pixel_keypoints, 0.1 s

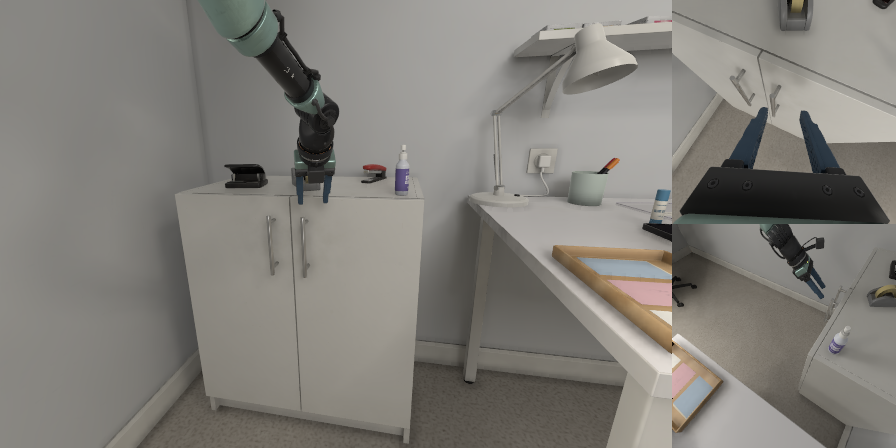R -54 -60 739, -9 56 83, 99 -6 14, 47. Camera 956, -1 -96 -27

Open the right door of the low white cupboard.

R478422509
